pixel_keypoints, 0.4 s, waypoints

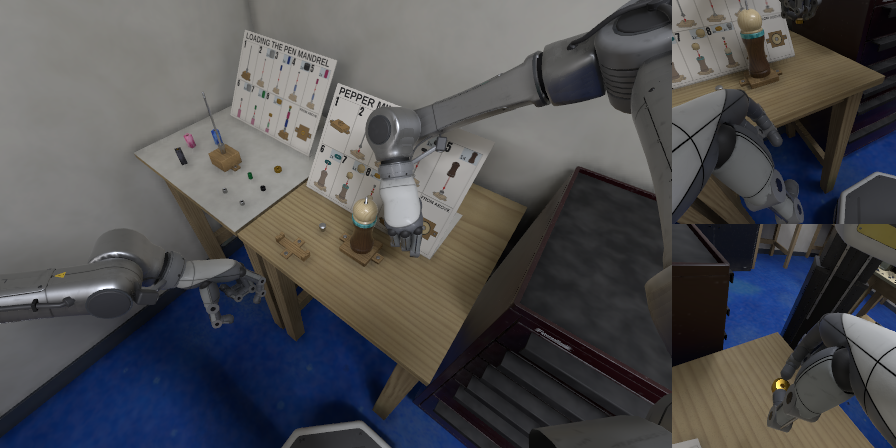R 157 43 610, 25 65 72, -9 75 -65, 5, tips 17 36 122, 18 67 124, 7 49 69, -11 46 61. L -180 173 590, 32 84 44, -74 51 -43, 27, tips 15 -21 122, 17 -81 123, 7 -47 80, -11 -43 71. Base. Camera 624, 0 -65 -76

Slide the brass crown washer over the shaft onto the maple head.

R538400485547468482546478488t501509497i502491496r500500500 L379558499397642497420616501t500501500i500500500m500500500r500500500 B500500500
